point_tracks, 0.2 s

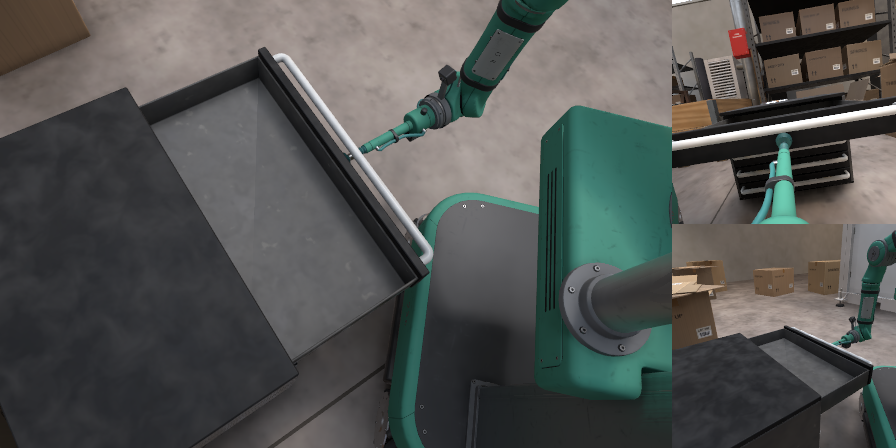R 8 -111 819, -83 48 -29, -55 -80 25, 40. Camera 1067, 11 -36 -92
0: (392.0, 133.1, 0.853)
1: (348.6, 174.1, 0.811)
2: (330.3, 148.7, 0.826)

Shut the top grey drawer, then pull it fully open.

0: (397.8, 130.3, 0.857)
1: (355.0, 171.0, 0.815)
2: (336.6, 145.8, 0.830)
